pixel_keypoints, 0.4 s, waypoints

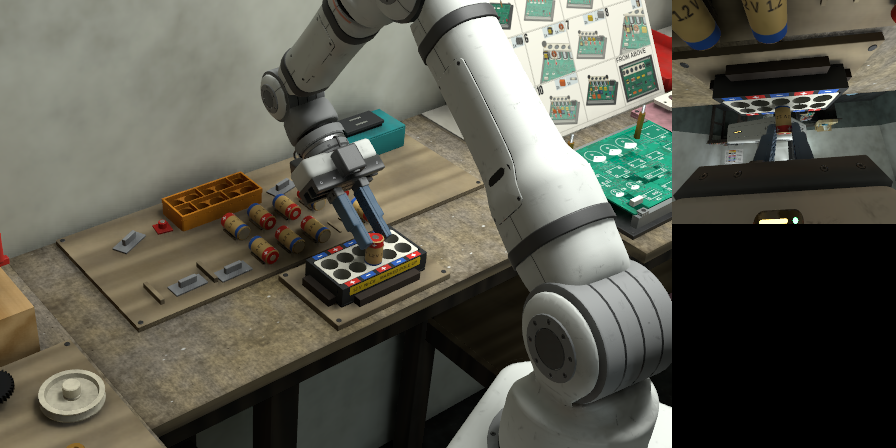R 47 14 1367, 47 86 -20, 79 -31 54, 21. Camera 848, 5 -83 -56

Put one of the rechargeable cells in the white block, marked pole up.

R491408504525530506543518502
